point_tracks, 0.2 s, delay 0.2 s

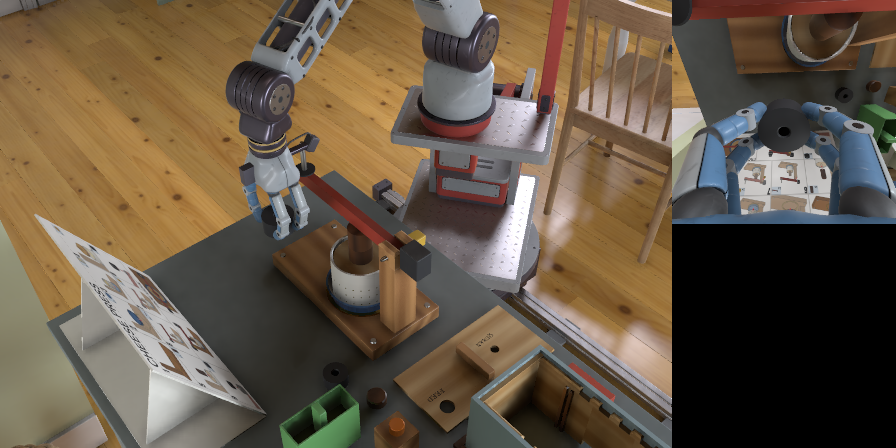R -97 -9 1267, 5 74 68, 60 52 -61, 37, tips 20 -26 145, 18 27 146, -18 27 146, -18 -26 146. Base. Camera 1087, -5 -73 -68
0: (269.3, 161.7, 1.186)
1: (268.0, 209.4, 1.284)
2: (286.7, 226.6, 1.250)
3: (0.020, -0.026, 0.145)
4: (0.018, 0.027, 0.146)
5: (-0.018, 0.027, 0.146)
6: (-0.018, -0.026, 0.146)
base: (0.000, 0.000, 0.000)

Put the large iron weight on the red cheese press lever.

0: (279.4, 98.3, 1.195)
1: (279.9, 152.3, 1.289)
2: (293.8, 163.8, 1.264)
3: (0.018, -0.001, 0.135)
4: (0.019, -0.011, 0.129)
5: (-0.018, -0.012, 0.128)
6: (-0.017, 0.012, 0.128)
